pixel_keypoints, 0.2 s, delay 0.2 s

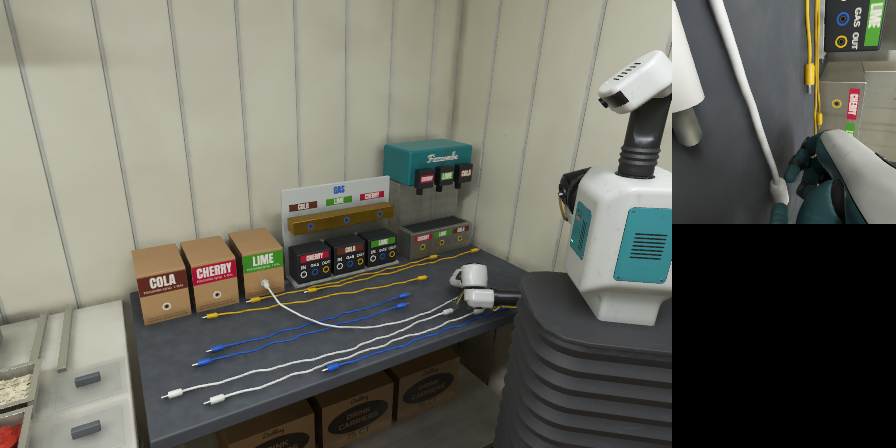R 465 236 1491, 60 50 63, -58 -28 77, 11, tips 18 28 106, 18 65 107, 7 44 74, -10 40 66, -21 39 59. Base. Camera 753, 0 -94 -35

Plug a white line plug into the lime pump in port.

R617581501634604504629601499t500503500i500498500m500500500l500500500 B500500500
